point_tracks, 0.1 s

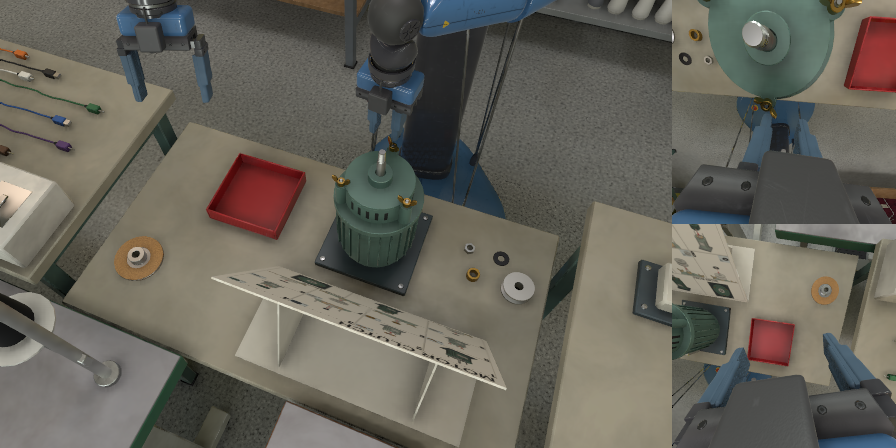R -253 -206 780, 1 77 64, -100 -2 4, 94. L 87 -168 868, 3 51 86, -89 -39 26, 30. Base. Camera 914, -3 -50 -86
0: (153.5, 10.3, 0.703)
1: (208.5, 90.8, 0.777)
2: (136.3, 90.1, 0.782)
10: (389.6, 73.0, 0.765)
11: (372.1, 121.1, 0.875)
12: (398.4, 130.9, 0.862)
base: (0.000, 0.000, 0.000)

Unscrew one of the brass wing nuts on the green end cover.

0: (152.8, 10.6, 0.703)
1: (207.9, 91.1, 0.778)
2: (135.7, 90.4, 0.783)
10: (382.0, 75.1, 0.763)
11: (365.3, 123.0, 0.873)
12: (391.4, 132.9, 0.860)
